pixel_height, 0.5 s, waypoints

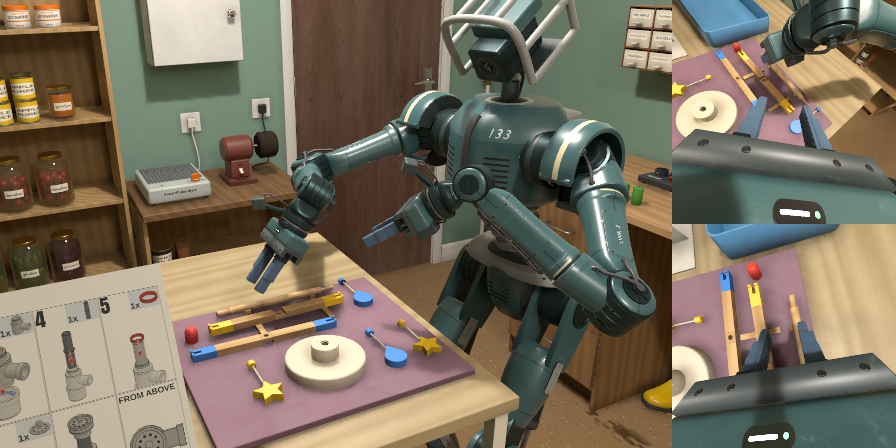R -162 557 1118, -56 79 -26, -44 -1 90, 38. L 66 449 1087, -79 56 27, 35 4 94, 47. Base. Camera 639, -1 36 93, 100 1 0

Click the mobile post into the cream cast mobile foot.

R261279074500500499500 L374234190 B500500500
